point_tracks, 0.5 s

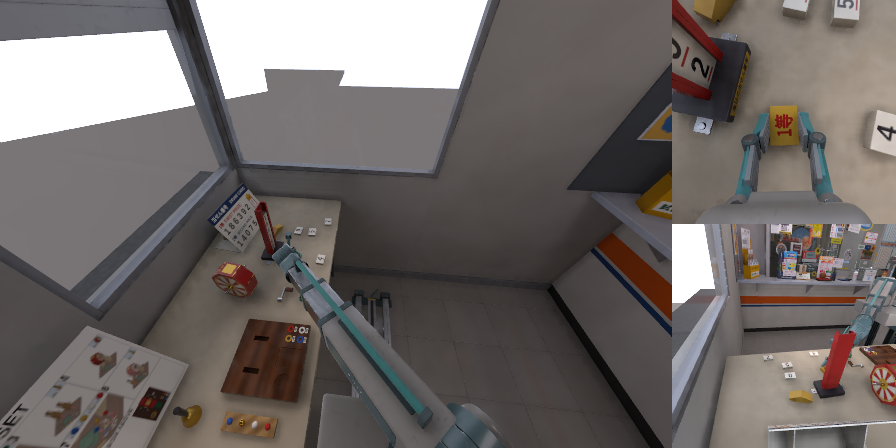R -199 160 1031, -7 19 98, 99 -9 9, 35. Camera 1597, 0 -73 -68
0: (288.3, 256.8, 0.914)
1: (285.7, 258.4, 1.029)
2: (297.7, 257.2, 1.034)

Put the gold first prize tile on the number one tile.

0: (287.3, 251.8, 0.874)
1: (284.8, 248.0, 0.990)
2: (294.3, 248.9, 0.995)
